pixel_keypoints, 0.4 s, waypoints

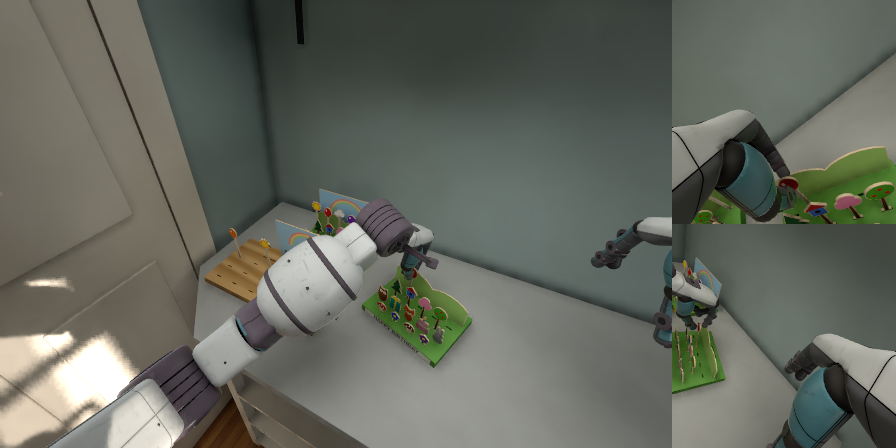R 444 102 462, 0 79 61, 13 -60 79, 119, tips 21 -14 152, 30 130 154, 6 130 155. L 189 111 766, 7 74 67, -60 57 -56, 3, tips 22 -41 153, 24 -75 155, 9 -54 91. Base. Head 7 37. Camera 684, 0 -79 -61

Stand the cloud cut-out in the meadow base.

R847506500 L578500479571557484574551479t500500500i500500500m499500501
